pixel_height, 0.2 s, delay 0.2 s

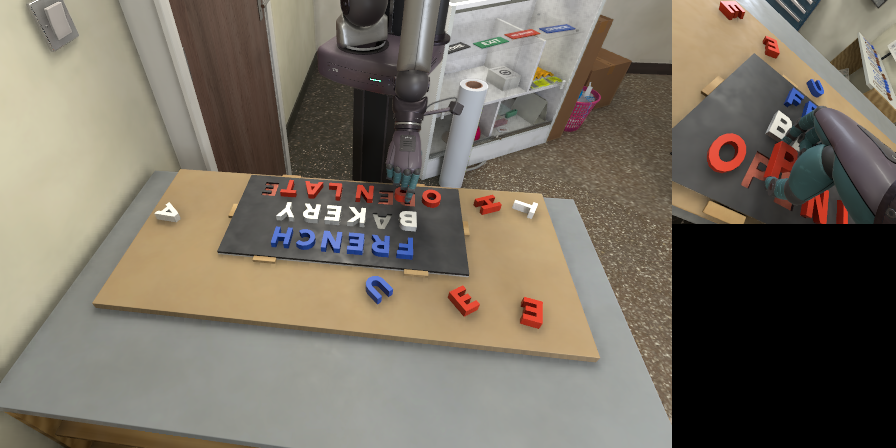R 159 610 712, 0 100 0, -13 0 -99, 30, tips 15 15 124, 15 75 125, 6 45 62, -10 43 56, -22 41 51. Base. Camera 682, -1 71 70, 100 2 0

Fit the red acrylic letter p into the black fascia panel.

R412191055500505500485t501514498i501487498m500500500r500500500l500500500 B500500500
